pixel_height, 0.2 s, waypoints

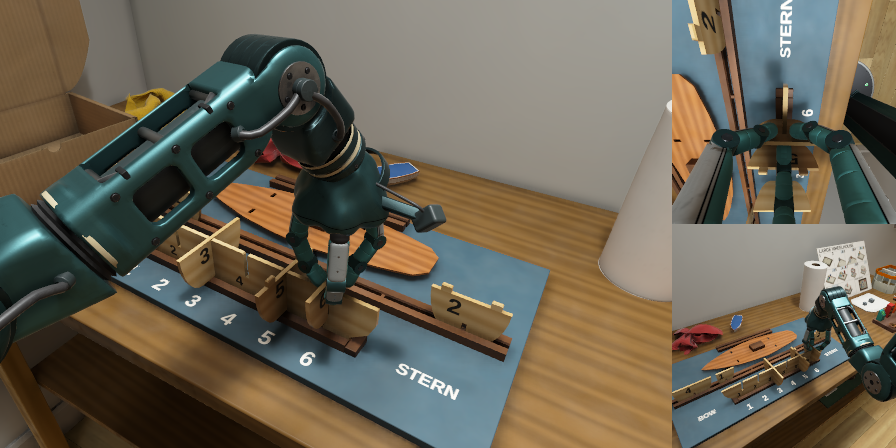R 7 349 399, -4 100 2, -86 -2 -51, 17, tips 0 -18 153, 15 8 152, -13 8 152. Camera 452, 2 56 82, 100 -3 0

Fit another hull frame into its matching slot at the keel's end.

R332277107500500500503t500500500i500500500m497502501
